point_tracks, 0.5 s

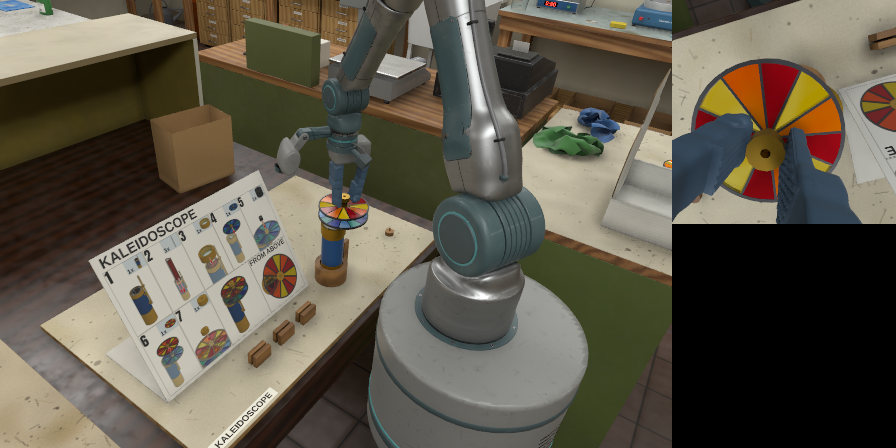R 8 -56 1187, -5 83 56, -93 17 -33, 25. Camera 849, 5 -82 -57
0: (341.1, 151.5, 1.120)
1: (347.3, 197.3, 1.194)
2: (329.4, 200.3, 1.180)

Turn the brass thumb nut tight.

0: (341.1, 150.2, 1.125)
1: (346.9, 198.5, 1.191)
2: (329.5, 196.2, 1.195)
